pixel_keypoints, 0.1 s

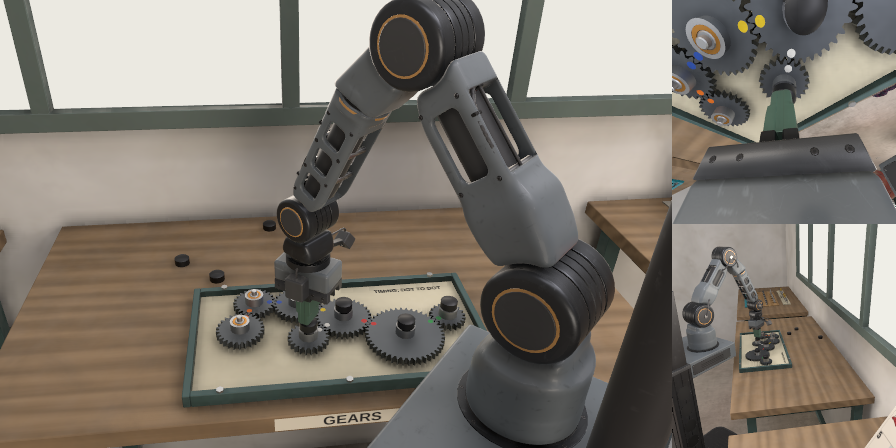R -46 146 994, -2 86 51, 90 24 -37, 0. Base. Camera 710, 2 -86 -51

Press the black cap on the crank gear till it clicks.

R471544503466631503477636503
